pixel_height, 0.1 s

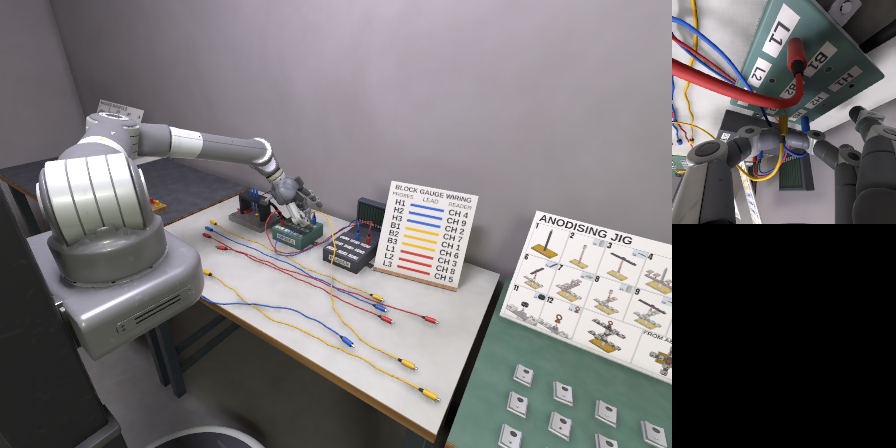R -71 581 1066, 56 83 2, 5 -6 100, 5, tips 0 -16 159, 30 94 176, 0 12 161, -30 94 177. Camera 667, 2 49 87, 100 -4 0

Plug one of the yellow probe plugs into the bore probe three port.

R307219084500500500495t500508496i500501500m500489494r500499500
